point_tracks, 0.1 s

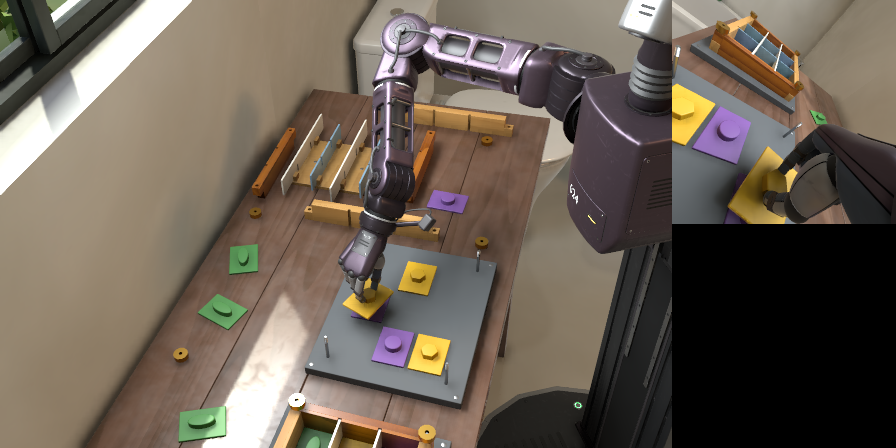R 56 119 1356, 7 74 67, -62 56 -55, 11, tips 13 22 104, 13 55 105, 5 38 53, -9 36 47, -18 36 43. Base. Camera 1076, -7 -74 -67
0: (363.8, 241.7, 1.275)
1: (372.0, 285.6, 1.365)
2: (361.3, 296.5, 1.347)
3: (0.013, 0.022, 0.104)
4: (0.013, 0.055, 0.105)
5: (0.005, 0.038, 0.053)
6: (-0.009, 0.036, 0.047)
7: (-0.018, 0.036, 0.043)
base: (0.000, 0.000, 0.000)

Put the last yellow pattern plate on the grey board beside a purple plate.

0: (392.5, 242.2, 1.275)
1: (396.3, 287.5, 1.363)
2: (392.1, 295.4, 1.350)
3: (0.014, 0.033, 0.101)
4: (0.014, 0.044, 0.102)
7: (-0.018, 0.036, 0.042)
